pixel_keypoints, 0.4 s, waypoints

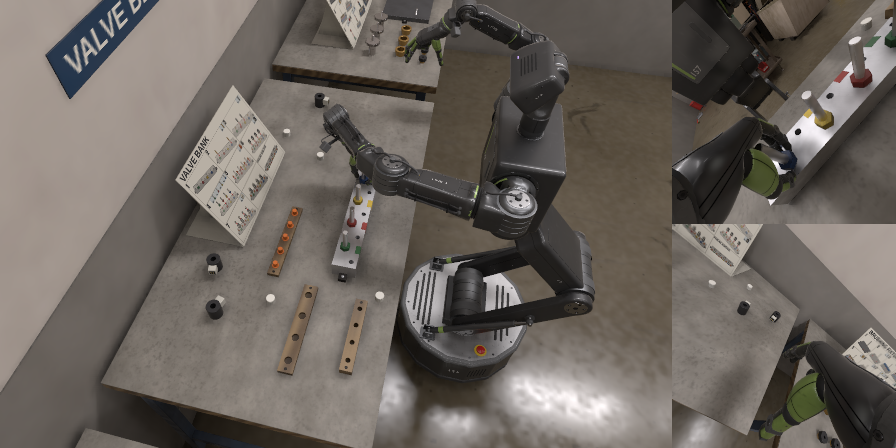R 309 -572 1684, 2 60 80, -97 -18 15, 96, tips 15 -12 123, 23 106 124, 6 106 125, -10 40 66, -21 39 60. L 87 -150 1556, 1 60 80, -87 -38 30, 30, tips 13 -25 124, 24 -70 125, 6 -70 125, -10 -43 56, -22 -42 51. Base. Camera 1212, -1 -61 -80

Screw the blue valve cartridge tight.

R591208500603258500570252500t500500500i499500500m499500500r500500500l500500500 L527389500517433491533427508t502504501i500496500m501496500r500502508l500501507 B500500500
